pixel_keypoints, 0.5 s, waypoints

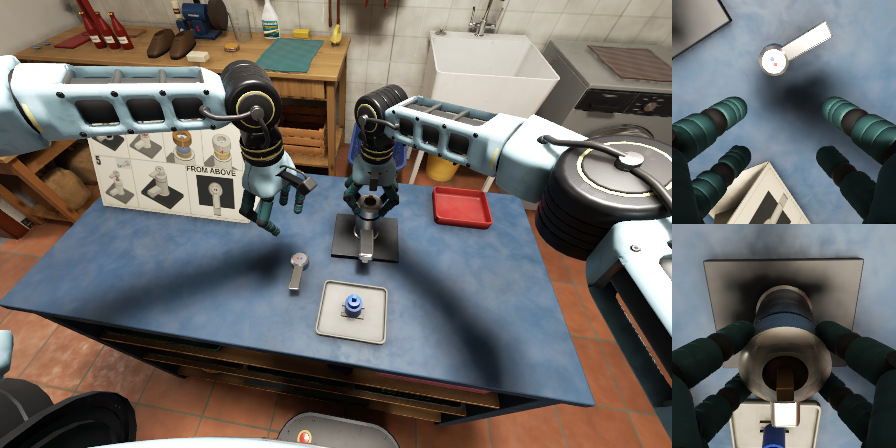R 75 -44 621, 0 63 78, 99 9 -7, 36, tips 19 -25 129, 19 27 130, -19 27 130, -19 -26 130. L -106 -19 516, 0 63 78, -58 64 -51, 45, tips 19 31 131, 19 -31 130, -19 -31 131, -19 31 131. Base. Head 9 51. Camera 1433, 0 -63 -78

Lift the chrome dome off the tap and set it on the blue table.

R566363383545440400565443402t499527488i500456475m500455475r500543476 L430407499429502497455467502t500500500i500500500m500500500r500500500 B500500500
